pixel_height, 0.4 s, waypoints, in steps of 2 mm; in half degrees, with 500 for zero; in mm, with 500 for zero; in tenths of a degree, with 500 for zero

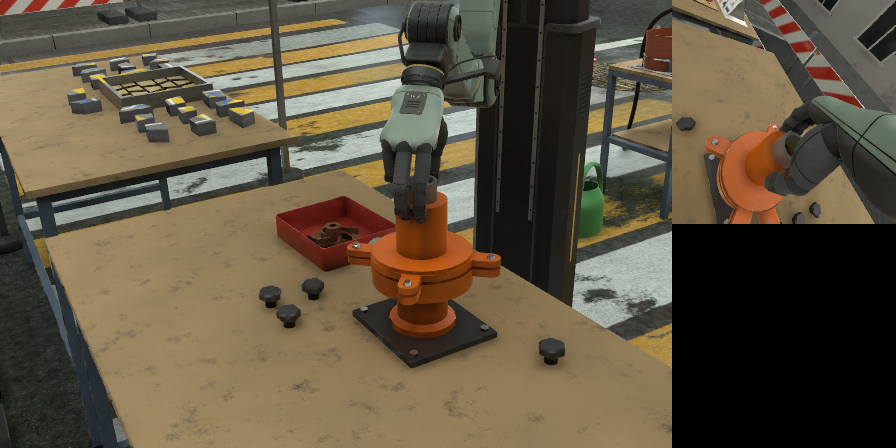R 106 439 1053, 0 100 0, -39 0 -92, 70, tips 19 12 149, 31 101 150, 8 101 150, -13 51 67. Base. Camera 1440, -2 41 91, 100 5 0

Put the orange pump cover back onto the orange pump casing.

R421200499500500500485t501535494i498482499m500482496r500500500 B500500500
